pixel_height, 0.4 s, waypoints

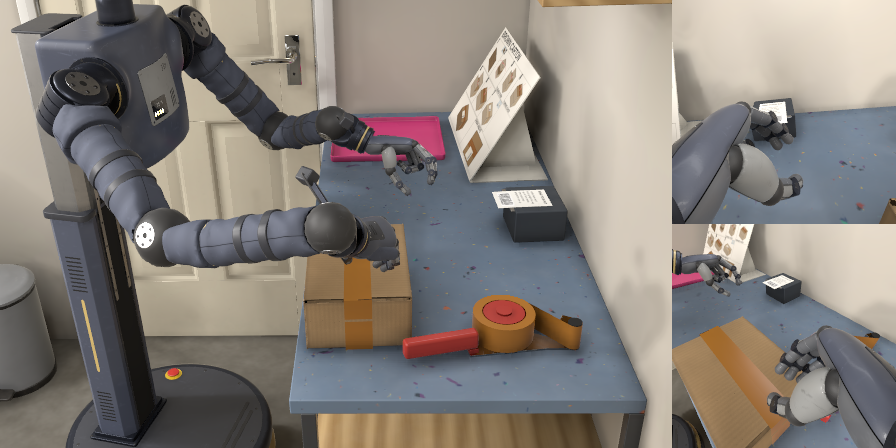R 11 698 1152, -23 82 53, 87 -7 49, 23, tips 15 28 124, 21 65 125, 4 66 125, -13 67 122, -28 69 109. L 142 753 1516, 40 77 -50, -92 32 -24, 38, tips 15 -21 124, 24 -73 125, 6 -74 125, -10 -40 66, -21 -39 60. Base. Camera 889, -2 49 87, 100 4 0

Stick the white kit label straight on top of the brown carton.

R368252184480451475501t500500500i500501501m500501500r500500500l500500500 L445187114529490467492t500498500i500502500m500502500r500500499l500499500 B500500500
